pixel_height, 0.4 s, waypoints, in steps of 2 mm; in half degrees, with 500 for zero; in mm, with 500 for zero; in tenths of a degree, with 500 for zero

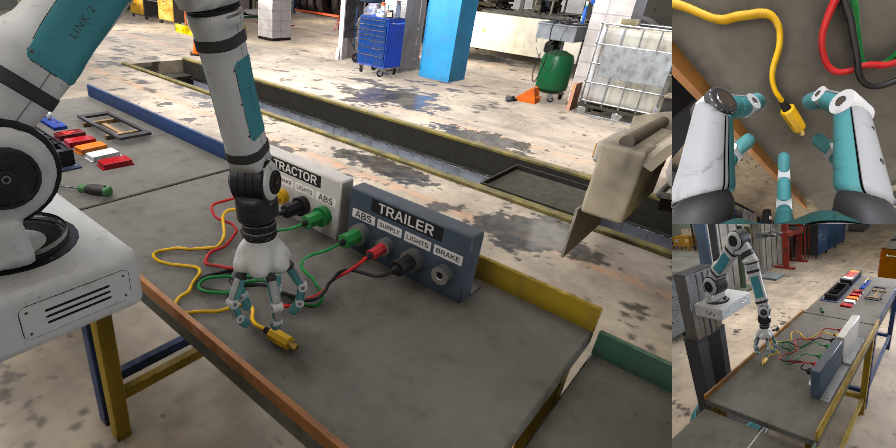R -90 573 750, 9 99 -8, 86 -12 -49, 78, tips 0 -47 147, 45 -14 147, 28 38 147, -28 38 146, -45 -15 146. Base. Camera 1493, 3 46 89, 100 -7 0

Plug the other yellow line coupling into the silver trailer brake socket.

R266324442500492501501t500500500i501499500m500500500r500500500l500500500 B500500500
